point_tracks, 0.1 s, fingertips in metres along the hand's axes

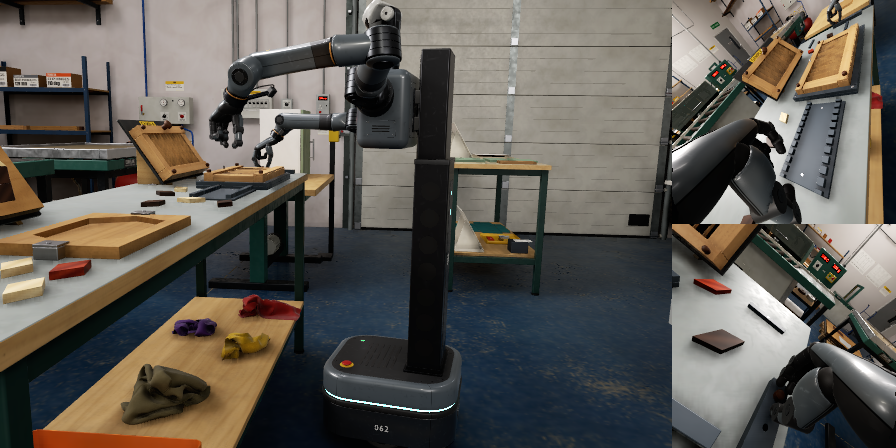R -331 -265 2554, -2 99 17, -100 -3 8, 22, tips 17 27 124, 25 66 124, 6 66 125, -13 41 66. L -295 -209 1549, -2 99 16, 69 13 -71, 26, tips 17 -17 108, 27 -75 109, 6 -43 74, -13 -41 66. Base. Camera 1051, 2 -99 -17
0: (262.0, 137.8, 2.534)
1: (266.7, 164.6, 2.553)
2: (257.5, 164.4, 2.556)
3 thumb: (0.017, 0.027, 0.124)
4 index: (0.025, 0.066, 0.124)
5 middle: (0.006, 0.066, 0.125)
6 ring: (-0.013, 0.041, 0.066)
10: (227.2, 102.7, 1.529)
11: (232.4, 147.5, 1.533)
12: (223.2, 146.9, 1.565)
13 thumb: (0.017, -0.017, 0.108)
14 index: (0.027, -0.075, 0.109)
15 middle: (0.006, -0.043, 0.074)
16 ring: (-0.013, -0.041, 0.066)
base: (0.000, 0.000, 0.000)

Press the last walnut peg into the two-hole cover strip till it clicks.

0: (261.8, 138.2, 2.534)
1: (266.3, 165.0, 2.553)
2: (257.7, 164.8, 2.556)
3 thumb: (0.017, 0.030, 0.124)
4 index: (0.025, 0.064, 0.124)
5 middle: (0.006, 0.063, 0.125)
10: (227.1, 102.7, 1.529)
11: (232.3, 147.5, 1.533)
12: (223.1, 147.0, 1.565)
